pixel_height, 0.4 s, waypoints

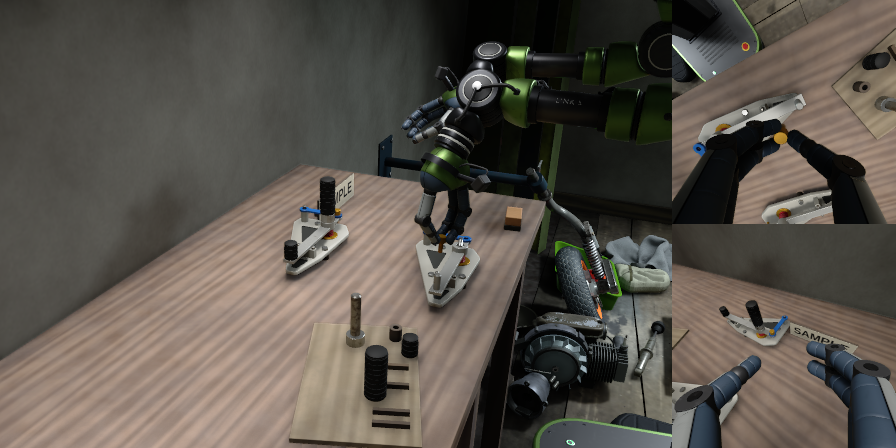R 170 384 1324, -81 57 -12, -15 0 99, 49, tips 0 -34 145, 12 33 146, -12 33 146. L 179 463 981, 0 100 0, -82 0 -57, 5, tips 0 11 145, 12 -11 146, -12 -11 146. Base. Camera 596, 0 41 91, 100 0 0

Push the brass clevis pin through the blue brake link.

R414132212500500500501t500499500i500500500m500500500 L465208118501498499495t500492497i500507498m500506498 B500500500
